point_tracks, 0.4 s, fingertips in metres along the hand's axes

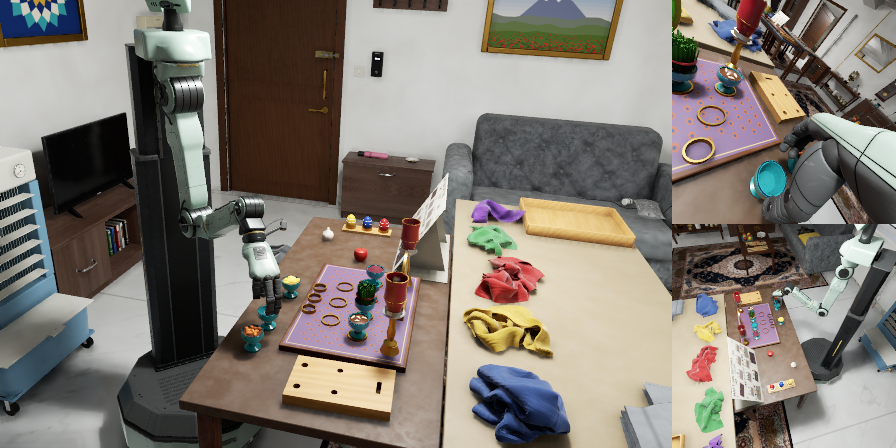R -190 213 1463, -5 92 38, 37 37 -85, 75, tips 20 9 149, 30 103 150, 8 103 150, -13 48 79. Base. Camera 1642, 5 -92 -39
0: (266.8, 260.8, 1.417)
1: (262.5, 291.1, 1.504)
2: (271.5, 307.9, 1.423)
3 thumb: (0.020, 0.009, 0.149)
4 index: (0.030, 0.103, 0.150)
5 middle: (0.008, 0.103, 0.150)
6 ring: (-0.013, 0.048, 0.079)
base: (0.000, 0.000, 0.000)

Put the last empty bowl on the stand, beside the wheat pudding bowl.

0: (267.1, 266.6, 1.424)
1: (262.8, 296.4, 1.511)
2: (271.7, 313.6, 1.430)
